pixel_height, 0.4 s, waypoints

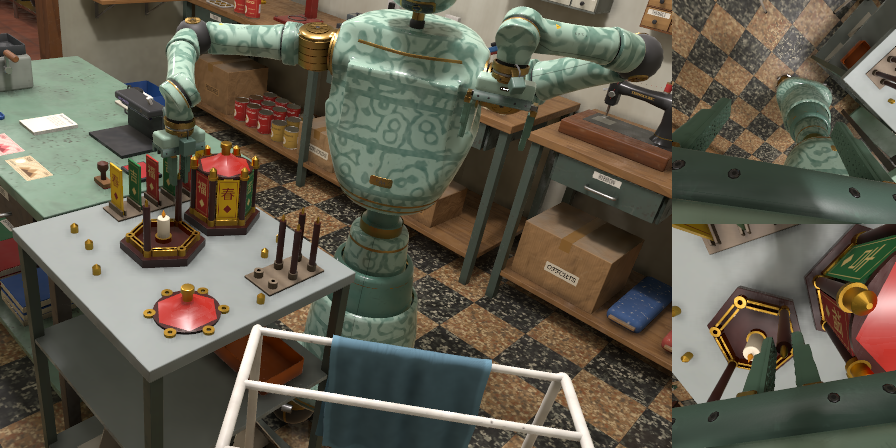R -280 701 1355, 0 100 0, 73 0 68, 18. L 377 444 1201, 0 100 -1, -95 0 30, 110. Base. Camera 852, 7 50 87, 99 -13 0

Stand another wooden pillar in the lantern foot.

R182156209500501499500 L491136408501500500500 B500500500
